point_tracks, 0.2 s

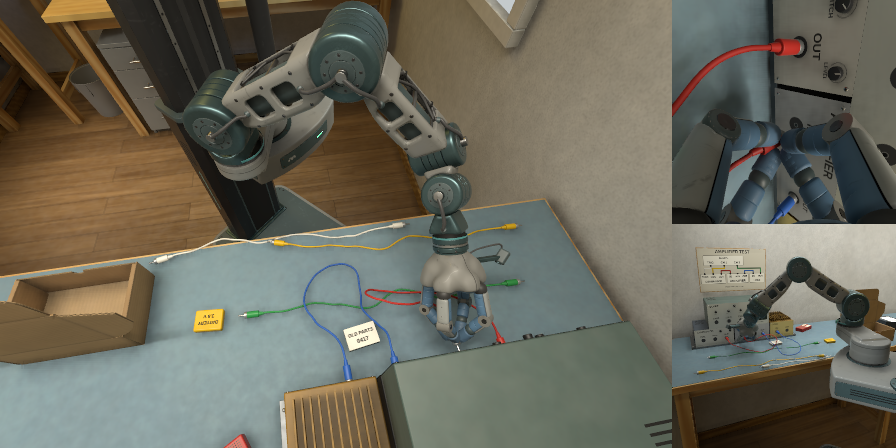R 222 203 575, 12 98 15, -63 19 -75, 6, tips 0 -17 155, 9 0 151, 0 8 151, -16 0 155. Base. Camera 664, -1 -53 -85
0: (451.1, 270.8, 0.557)
1: (457.8, 330.0, 0.585)
2: (453.0, 336.6, 0.565)
3: (0.000, -0.017, 0.155)
4: (0.009, 0.000, 0.151)
5: (0.000, 0.008, 0.151)
6: (-0.016, 0.000, 0.155)
base: (0.000, 0.000, 0.000)

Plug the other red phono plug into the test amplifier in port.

0: (450.7, 271.9, 0.558)
1: (457.0, 331.7, 0.584)
2: (453.3, 336.7, 0.569)
3: (0.000, -0.008, 0.151)
4: (0.003, 0.000, 0.148)
5: (0.000, 0.002, 0.148)
6: (-0.003, -0.001, 0.148)
